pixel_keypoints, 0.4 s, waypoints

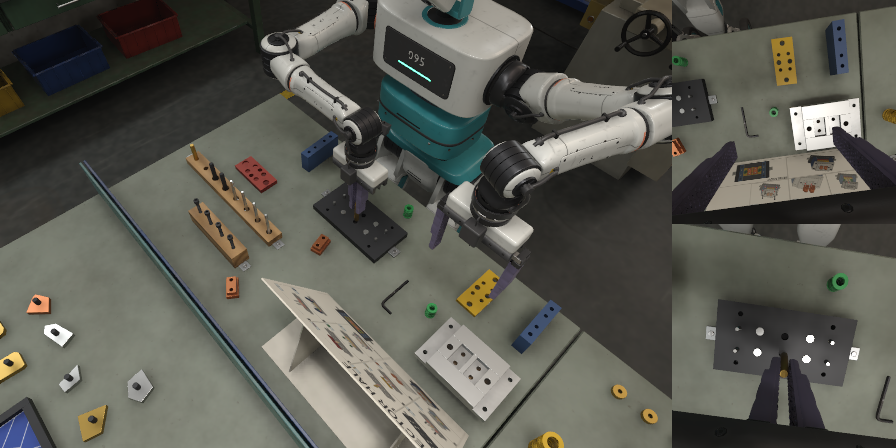R 52 -46 1127, 0 58 82, 67 60 -43, 11. L 234 75 833, -1 58 82, 67 61 -42, 128. Base. Camera 983, 1 -58 -82

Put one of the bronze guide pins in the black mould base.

R521423503517468500523475505 L645504500 B500500500
